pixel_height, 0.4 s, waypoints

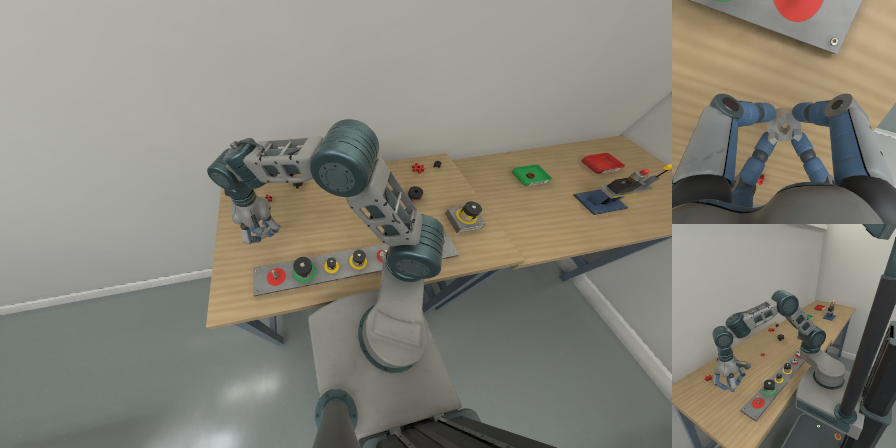R -241 613 385, -1 100 0, -96 -1 28, 34, tips 0 -27 156, 27 0 156, 0 26 156, -26 0 156. Base. Head -12 56. Camera 685, 0 83 56, 100 0 0

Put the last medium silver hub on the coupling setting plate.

R261236088500429499485t500509496i486500494m500485493r514500494 B500500500 E501499
